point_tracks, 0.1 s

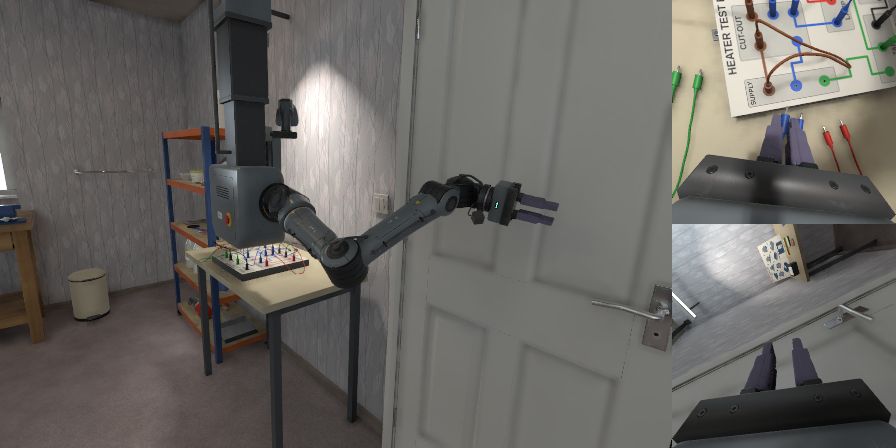R 485 -24 764, 80 28 -53, 0 88 47, 25. L -450 72 1936, 15 95 -29, -94 5 -33, 11. Base. Camera 1355, 2 -98 -20
0: (493.3, 199.4, 0.829)
1: (551.6, 203.4, 0.754)
2: (545.7, 221.3, 0.775)
10: (255.1, 215.9, 1.970)
11: (254.1, 235.6, 1.931)
12: (259.6, 235.3, 1.941)
base: (0.000, 0.000, 0.000)

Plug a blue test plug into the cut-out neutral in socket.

0: (493.4, 199.3, 0.829)
1: (551.7, 203.3, 0.754)
2: (545.8, 221.2, 0.775)
10: (256.6, 210.8, 1.947)
11: (255.7, 231.2, 1.923)
12: (259.4, 231.1, 1.928)
